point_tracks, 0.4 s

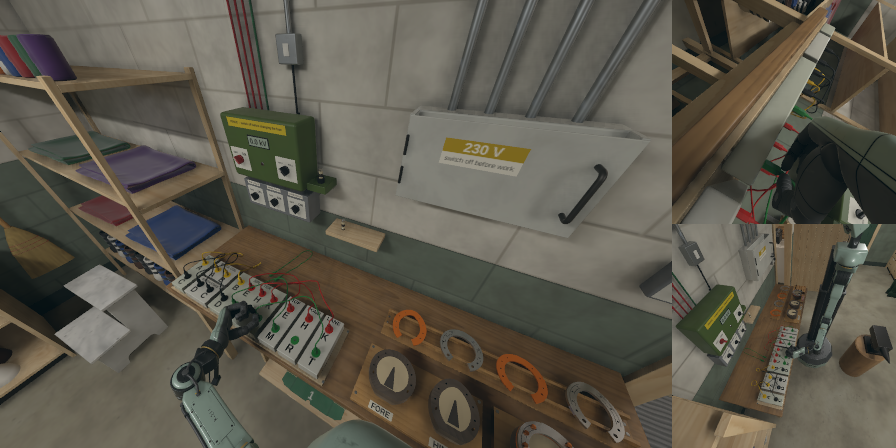R -285 318 811, 79 -22 58, -60 -50 63, 0, tips 21 43 129, 24 69 132, 8 52 82, -13 49 73. Base. Head -62 38. Camera 838, 0 -79 -62
0: (220.4, 327.0, 0.742)
1: (257.3, 312.8, 0.805)
2: (255.2, 308.7, 0.817)
3: (0.021, 0.043, 0.129)
4: (0.024, 0.069, 0.132)
5: (0.008, 0.052, 0.082)
6: (-0.013, 0.049, 0.073)
base: (0.000, 0.000, 0.000)
head: (-1.083, 0.664)

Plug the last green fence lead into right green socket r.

0: (216.6, 326.9, 0.731)
1: (254.9, 313.7, 0.790)
2: (251.7, 307.3, 0.809)
3: (0.023, 0.035, 0.128)
4: (0.024, 0.078, 0.130)
5: (0.008, 0.052, 0.089)
6: (-0.013, 0.049, 0.078)
